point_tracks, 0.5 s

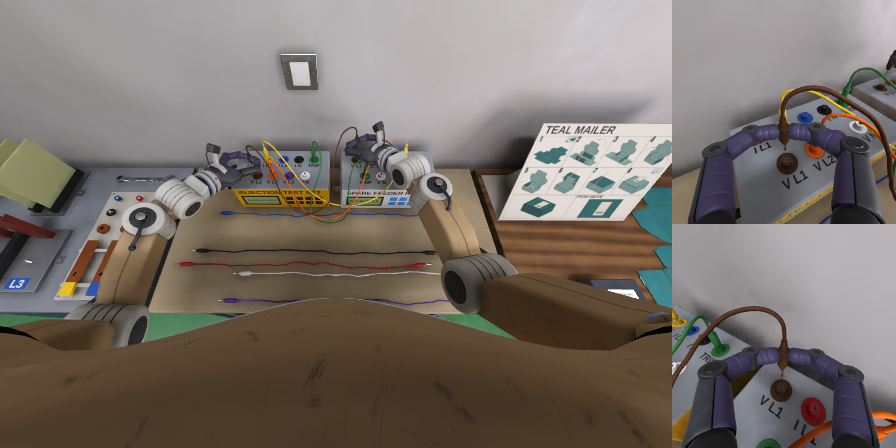R 60 -254 676, -47 -57 67, 86 -45 22, 6, tips 0 -12 130, 0 11 131. L -244 -195 647, 40 -60 69, 91 38 -19, 6, tips 0 11 130, 0 -12 130. Base. Head 0 63. Camera 671, 0 -45 -89
0: (378.7, 153.0, 0.595)
1: (351.1, 140.3, 0.673)
2: (358.4, 137.2, 0.679)
3: (0.000, -0.012, 0.130)
4: (0.000, 0.011, 0.131)
10: (219.3, 174.4, 0.563)
11: (254.5, 157.1, 0.644)
12: (246.8, 154.2, 0.649)
13: (0.000, 0.011, 0.130)
14: (0.000, -0.012, 0.130)
base: (0.000, 0.000, 0.000)
head: (0.000, 1.099)

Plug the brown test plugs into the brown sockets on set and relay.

0: (378.9, 154.4, 0.598)
1: (352.2, 141.3, 0.676)
2: (357.8, 138.9, 0.681)
3: (0.000, -0.003, 0.124)
4: (0.000, -0.005, 0.121)
10: (219.6, 175.5, 0.565)
11: (253.7, 157.7, 0.646)
12: (247.9, 155.5, 0.650)
13: (0.000, 0.002, 0.124)
14: (0.000, 0.005, 0.121)
head: (-0.003, 1.097)
